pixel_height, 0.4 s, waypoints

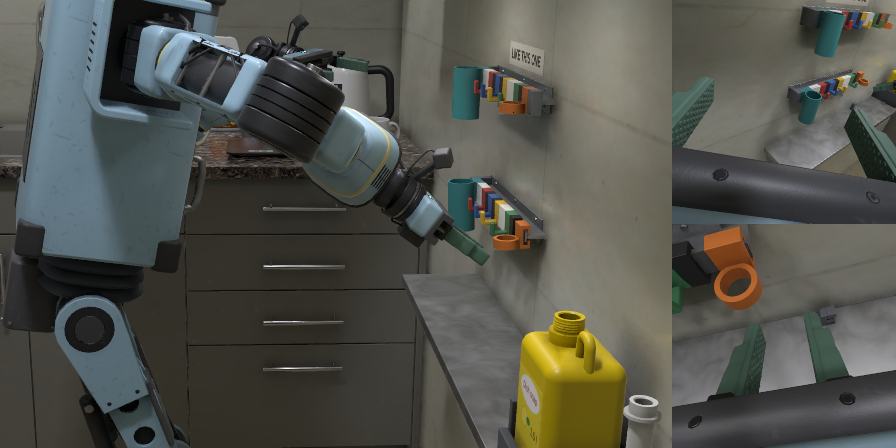R 214 399 1375, 81 59 7, 8 0 -100, 34. L 23 203 1989, 81 7 -59, -59 9 -80, 110. Base. Camera 572, 0 25 97, 100 -2 0

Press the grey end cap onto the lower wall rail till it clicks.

R492314089499501501500 L345070370500500500500 B500500500
